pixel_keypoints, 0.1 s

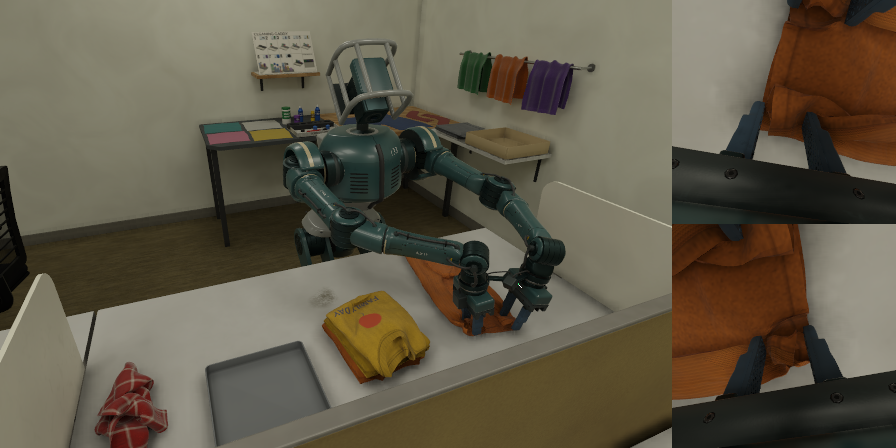R 340 249 1018, 15 83 53, 24 49 -84, 40. L 445 240 1031, -19 86 48, -26 -52 82, 40. Base. Camera 706, 0 -89 -46

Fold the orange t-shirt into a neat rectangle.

R635595502627634505641662500 L691587502664629502679654503 B500500500
